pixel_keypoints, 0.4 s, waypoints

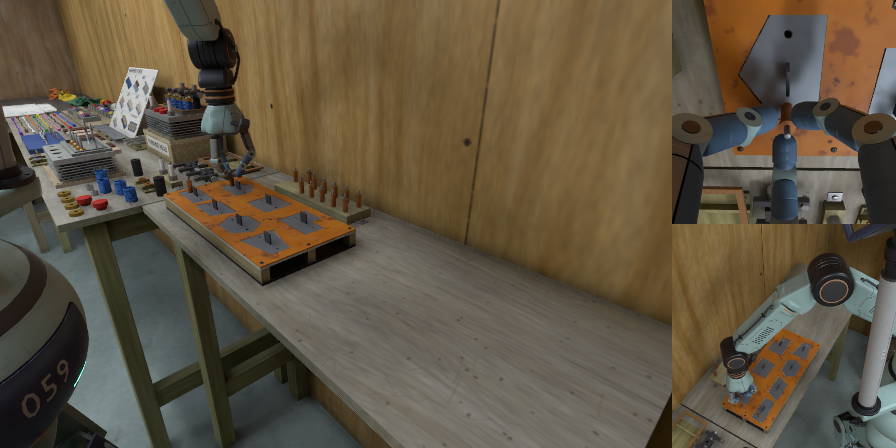R -232 -115 868, 3 90 43, -98 10 -15, 14, tips 0 -13 145, 13 7 145, -14 9 145. Base. Camera 289, -2 -91 -42

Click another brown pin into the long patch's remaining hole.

R398305481418388485399391488t500494501i504503501m497502500 B499500500
